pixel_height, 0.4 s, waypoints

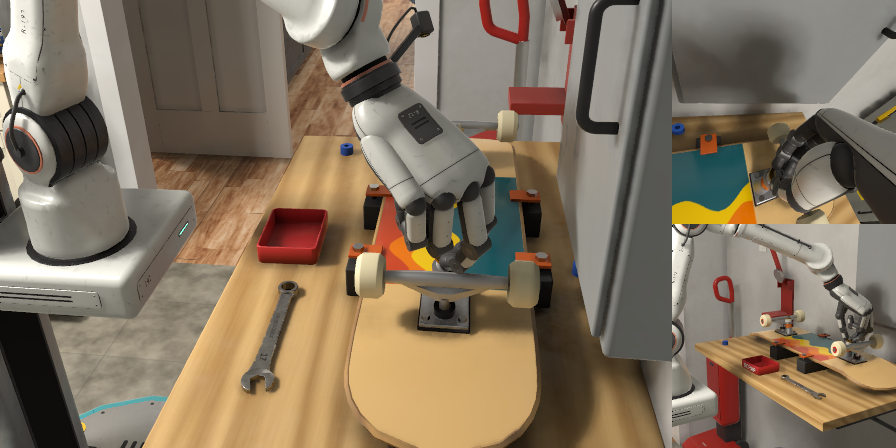R 107 433 698, 7 98 17, 63 9 -77, 10, tips 22 52 176, 33 82 177, 9 83 178, -14 57 91, -30 56 82. Base. Camera 573, -2 50 87, 100 4 0

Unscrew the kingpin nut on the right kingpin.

R444244140499461491490t500513497i499495499m500493498r500501495l500501496 B500500500
